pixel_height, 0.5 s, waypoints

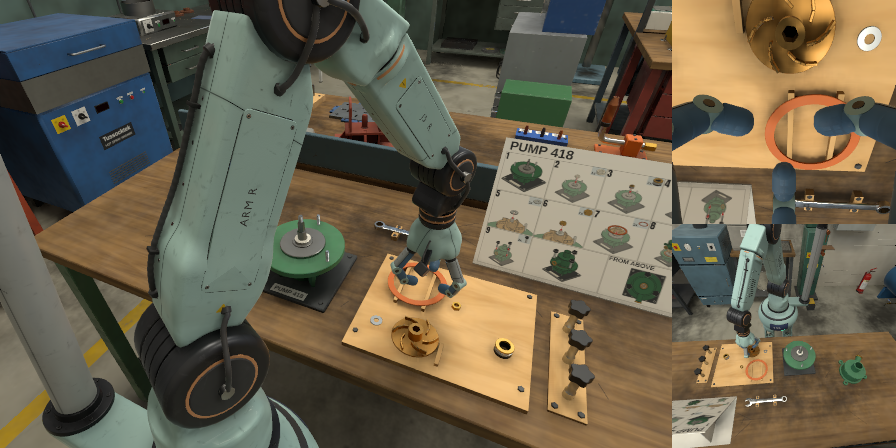R 166 548 527, 5 100 1, -58 2 81, 46, tips 0 -31 133, 27 15 133, -27 15 133. Base. Camera 653, -1 61 79, 100 2 0

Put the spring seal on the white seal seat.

R510340031499501505500i500500500m500499500
